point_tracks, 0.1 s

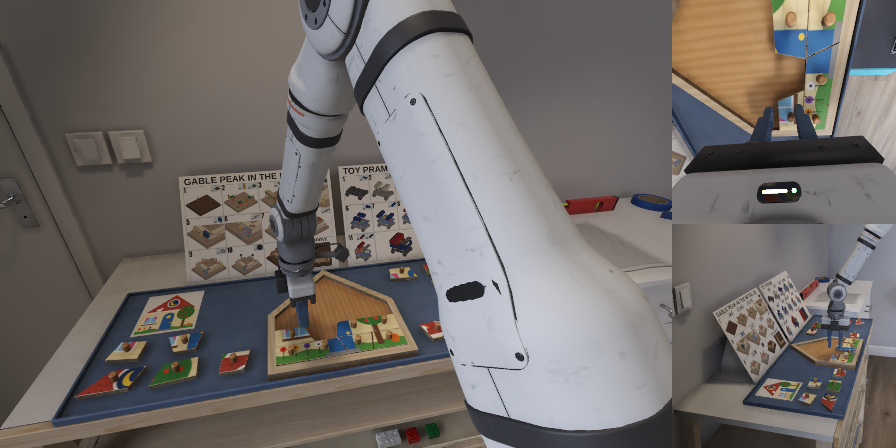R -71 191 662, 2 88 47, 24 45 -86, 30. Camera 548, -1 -89 -47
0: (296.9, 267.1, 0.606)
1: (299.4, 305.4, 0.684)
2: (303.0, 322.1, 0.641)

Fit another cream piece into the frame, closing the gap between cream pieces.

0: (266.5, 269.1, 0.601)
1: (272.3, 307.5, 0.679)
2: (274.1, 324.5, 0.636)
